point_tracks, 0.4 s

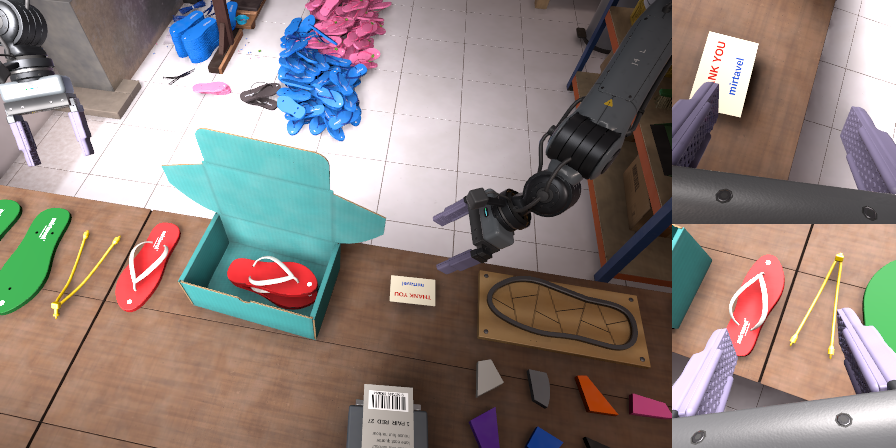R -474 -121 776, 18 94 28, -96 22 -15, 78. L 200 34 831, -64 40 66, 6 -82 56, 94. Base. Camera 804, 0 -56 -83
0: (33.8, 80.5, 0.742)
1: (88.9, 146.9, 0.783)
2: (29.0, 158.3, 0.769)
10: (500.7, 214.4, 0.752)
11: (441.1, 216.2, 0.863)
12: (445.9, 268.8, 0.799)
base: (0.000, 0.000, 0.000)

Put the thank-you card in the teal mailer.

0: (33.9, 80.5, 0.742)
1: (89.0, 146.9, 0.784)
2: (29.1, 158.3, 0.769)
10: (500.7, 214.3, 0.753)
11: (441.1, 216.2, 0.863)
12: (446.0, 268.7, 0.799)
base: (0.024, 0.054, -0.159)
